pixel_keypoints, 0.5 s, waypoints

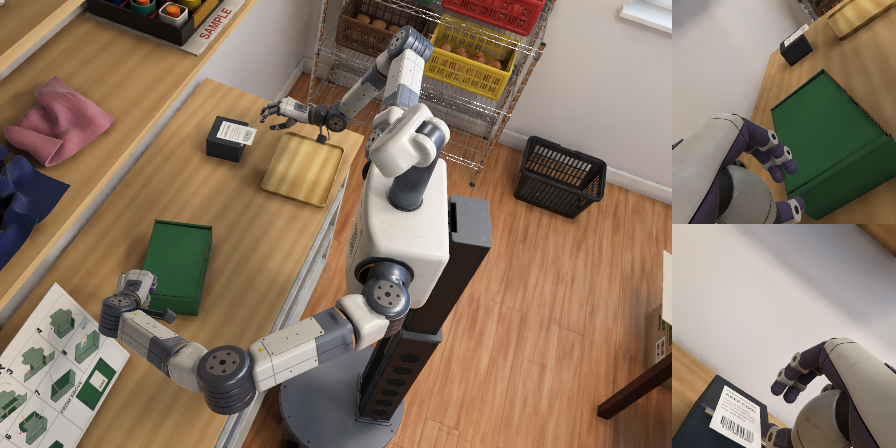R -211 -319 1921, -77 28 57, -62 -57 -55, 26, tips 15 26 125, 24 67 125, 7 68 125, -10 40 66, -21 39 60. L -465 176 1505, -14 39 91, -7 91 -40, 20, tips 15 -29 124, 23 -64 125, 6 -64 125, -10 -40 66, -21 -39 59. Base. Camera 2366, 15 -59 -79

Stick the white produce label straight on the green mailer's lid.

R450355539422374530416362531t500500500i500499500r500500500l500500500 L305582501310616501313593501t500500500i500500500m500501500r500500499l500500500
